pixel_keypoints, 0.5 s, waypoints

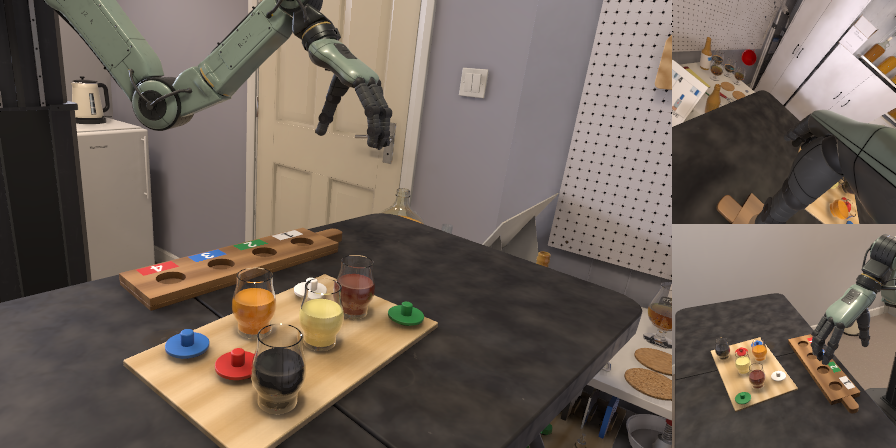R 28 -169 911, -7 94 32, 80 25 -54, 115, tips 19 -13 148, 27 125 149, 5 126 150, -16 126 145. Camera 1293, 7 -94 -32

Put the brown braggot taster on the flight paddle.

R516320525483406523541426525
